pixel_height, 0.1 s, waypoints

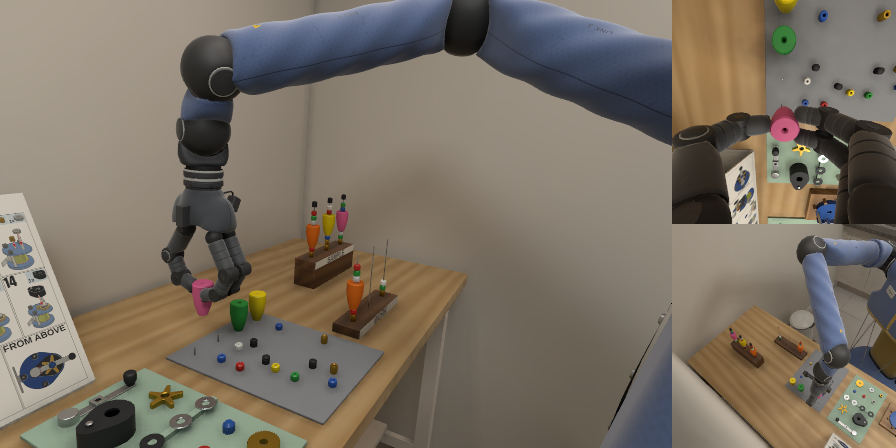R -199 286 670, 0 100 0, 88 0 -47, 25, tips 0 -26 159, 15 21 161, -15 22 160. Base. Camera 393, 2 22 97, 100 -7 0

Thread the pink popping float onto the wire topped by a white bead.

R266238187500500499486t500503500i500498499m500498500 B500500500
